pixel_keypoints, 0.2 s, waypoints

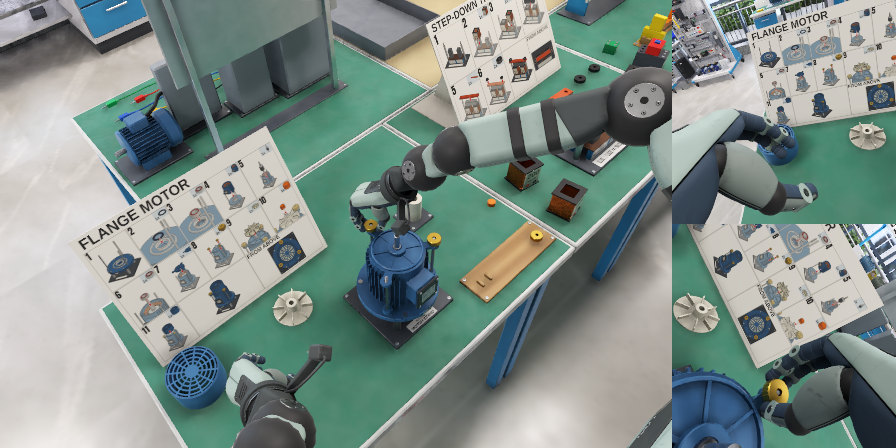R 62 4 927, 10 63 77, -87 -32 38, 16, tips 8 22 104, 21 49 105, 4 53 105, -9 34 49. L -89 210 715, 29 17 94, 91 26 -33, 38, tips 13 -14 104, 20 -65 106, 5 -65 106, -8 -34 56. Base. Camera 902, -10 -63 -77

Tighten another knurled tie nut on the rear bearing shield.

R529432500538502503527497497t499500500i500500500m501501500r500500501 L397734500454729501421709499t500500500i500500500m500500500r500500500 B500500500
